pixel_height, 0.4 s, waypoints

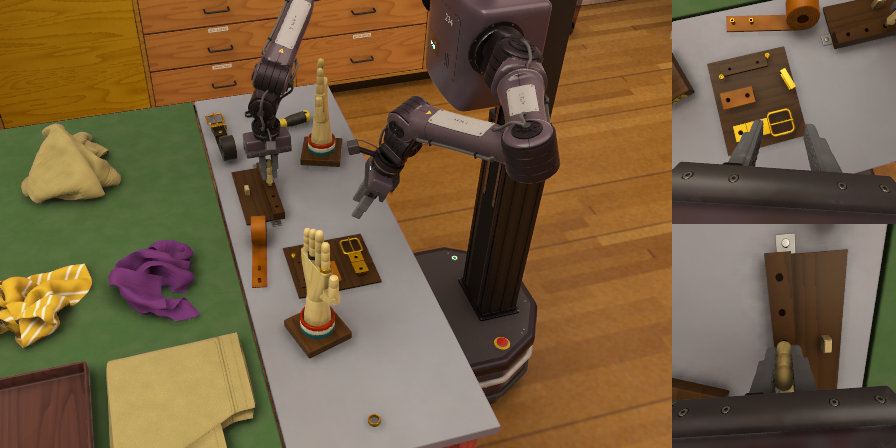R -160 1229 1552, 0 100 0, -96 0 -29, 15. L 58 1151 1340, -43 90 3, 6 0 100, 46. Camera 1295, 0 67 74, 100 -1 0

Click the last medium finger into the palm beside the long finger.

R268146135500503500485 L357204144
